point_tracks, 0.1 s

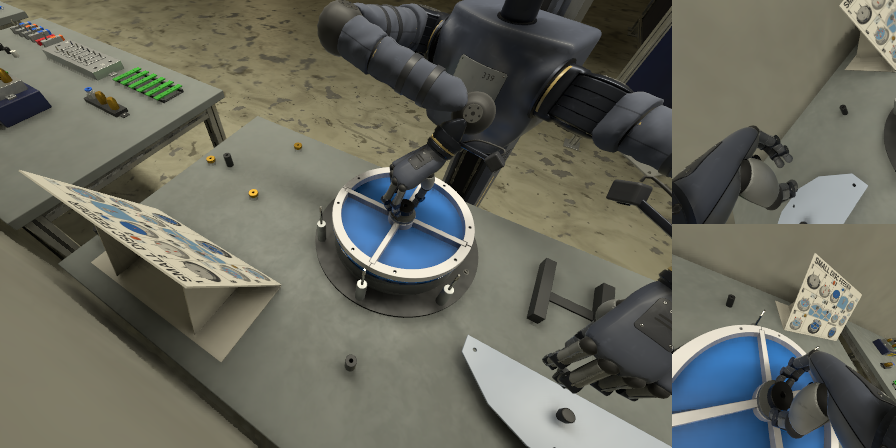R 153 -40 669, -1 61 79, -93 28 -23, 33, tips 14 22 124, 25 70 125, 7 71 125, -10 43 56, -22 42 51. L 290 164 380, -1 60 80, 79 -49 38, 24, tips 15 -27 125, 24 -66 126, 6 -66 125, -10 -40 66, -22 -39 60. Base. Camera 641, 1 -60 -80
0: (416.6, 163.3, 0.574)
1: (414.9, 201.7, 0.675)
2: (393.7, 208.2, 0.663)
3: (0.014, 0.022, 0.124)
4: (0.025, 0.070, 0.125)
5: (0.007, 0.071, 0.125)
6: (-0.010, 0.043, 0.056)
7: (-0.022, 0.042, 0.051)
10: (646.2, 321.1, 0.284)
11: (574.9, 343.2, 0.388)
12: (557.6, 366.1, 0.371)
13: (0.015, -0.027, 0.125)
14: (0.024, -0.066, 0.126)
15: (0.006, -0.066, 0.125)
16: (-0.010, -0.040, 0.066)
17: (-0.022, -0.039, 0.060)
base: (0.000, 0.000, 0.000)

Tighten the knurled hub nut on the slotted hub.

0: (417.3, 163.7, 0.573)
1: (417.0, 204.4, 0.670)
2: (392.1, 205.4, 0.667)
3: (0.015, 0.021, 0.124)
4: (0.025, 0.073, 0.125)
5: (0.007, 0.073, 0.125)
6: (-0.010, 0.043, 0.055)
7: (-0.021, 0.041, 0.052)
10: (645.2, 321.2, 0.284)
11: (574.2, 343.2, 0.388)
12: (556.9, 366.1, 0.371)
13: (0.015, -0.027, 0.124)
